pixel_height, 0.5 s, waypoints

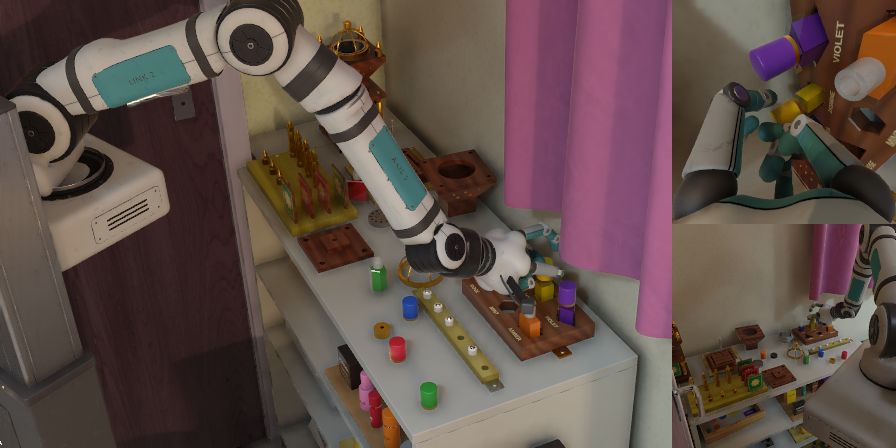R 251 1029 1379, 70 54 46, -66 26 70, 30, tips 0 -26 147, -22 7 87, -9 -14 111, -15 21 147, -39 -13 146. Base. Camera 1115, -4 55 83, 100 8 0

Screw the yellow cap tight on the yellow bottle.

R544269085508434493502t500499499i501499506m498498493r500500500l500500500 B500500500
